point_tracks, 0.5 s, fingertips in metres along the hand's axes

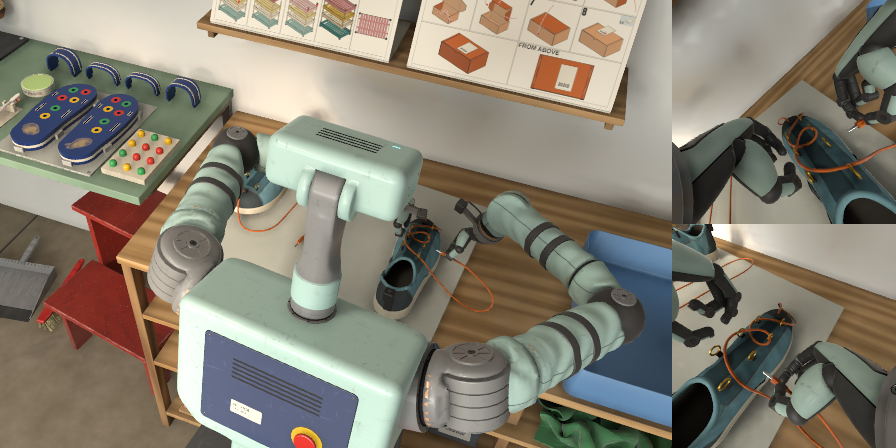R 233 71 1418, -62 71 34, 23 -24 94, 0, tips 15 31 91, 16 45 92, 6 38 52. L 144 14 1436, 3 81 59, -37 56 -74, 5, tips 15 -26 91, 15 -52 91, 6 -36 62. Base. Camera 1123, 5 -72 -70
0: (484.3, 216.2, 1.377)
1: (444.8, 258.1, 1.408)
2: (445.6, 255.4, 1.427)
3 thumb: (0.015, 0.031, 0.091)
4 index: (0.016, 0.045, 0.092)
5 middle: (0.006, 0.038, 0.052)
10: (404.0, 182.6, 1.366)
11: (400.5, 233.0, 1.427)
12: (404.0, 226.4, 1.446)
13 thumb: (0.015, -0.026, 0.091)
14 index: (0.015, -0.052, 0.091)
15 middle: (0.006, -0.036, 0.062)
base: (0.000, 0.000, 0.000)

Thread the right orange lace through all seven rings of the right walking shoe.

0: (473.4, 213.8, 1.398)
1: (434.2, 255.0, 1.426)
2: (434.9, 252.4, 1.445)
3 thumb: (0.017, 0.046, 0.081)
4 index: (0.020, 0.029, 0.080)
10: (415.0, 187.1, 1.364)
11: (408.8, 237.3, 1.425)
12: (412.1, 230.8, 1.444)
13 thumb: (0.014, -0.027, 0.091)
